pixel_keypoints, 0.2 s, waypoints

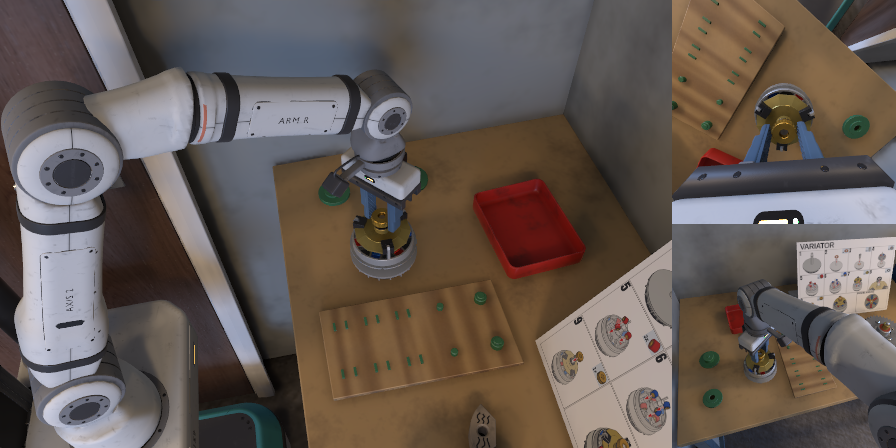R 72 -12 925, 9 62 78, -76 -46 46, 36. Camera 829, -9 -62 -78

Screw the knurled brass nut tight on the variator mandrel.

R543406500562490508527484492
